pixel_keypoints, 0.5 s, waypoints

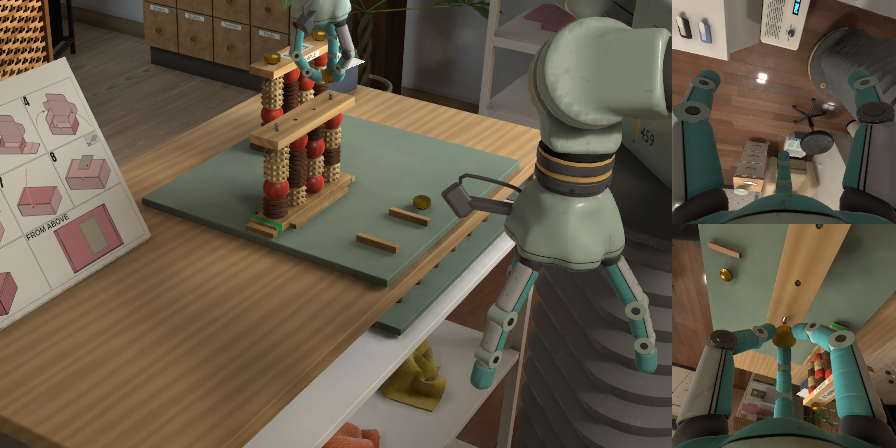R -12 -245 1718, 11 85 51, -72 -28 64, 21, tips 0 -19 145, 16 9 145, -16 10 145. L 181 97 917, -3 88 48, -19 -47 86, 142, tips 0 82 147, 71 -41 147, -71 -41 147. Base. Camera 826, 3 -88 -48

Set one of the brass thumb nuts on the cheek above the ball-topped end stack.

R485176502500284505488280499t500509496i488494494m513491493 L728483500 B500500500
